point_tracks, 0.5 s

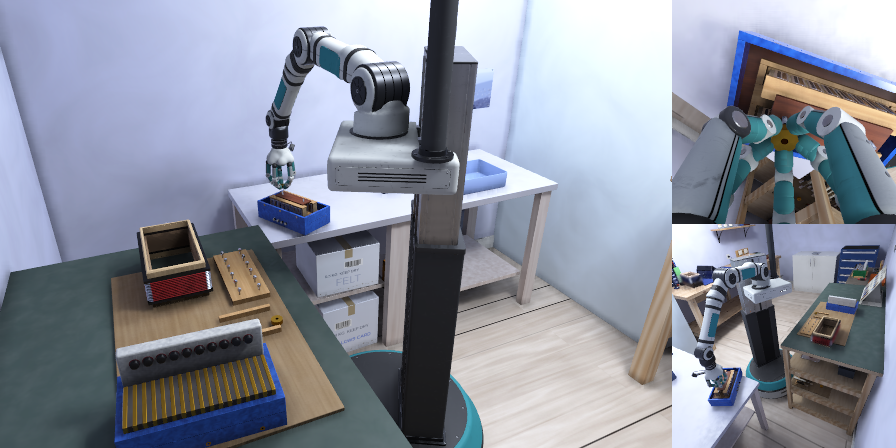R -206 -151 1921, 1 90 44, 24 43 -87, 18, tips 0 -17 146, 17 -5 146, 10 15 146, -10 13 146, -16 -5 146. Base. Camera 1510, -1 -90 -44
0: (279.0, 153.3, 1.868)
1: (280.1, 181.7, 1.938)
2: (281.6, 185.3, 1.905)
3: (0.000, -0.017, 0.146)
4: (0.017, -0.005, 0.146)
5: (0.010, 0.015, 0.146)
6: (-0.010, 0.013, 0.146)
7: (-0.016, -0.005, 0.146)
base: (0.000, 0.000, 0.000)

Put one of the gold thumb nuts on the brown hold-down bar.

0: (279.2, 156.8, 1.874)
1: (280.5, 185.7, 1.937)
2: (281.4, 187.9, 1.917)
3: (0.000, -0.004, 0.139)
4: (-0.001, -0.002, 0.136)
5: (-0.003, 0.000, 0.134)
6: (0.002, -0.001, 0.135)
7: (0.002, 0.003, 0.134)
